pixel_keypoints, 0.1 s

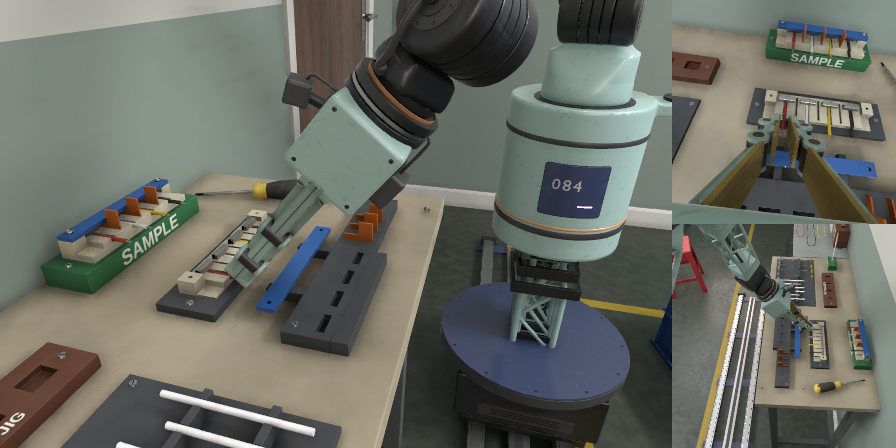R -99 43 558, -60 60 52, 30 -44 85, 13. Base. Camera 336, -2 -89 -46

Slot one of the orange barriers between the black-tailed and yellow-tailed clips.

R491418499430538501442518501 B500500500
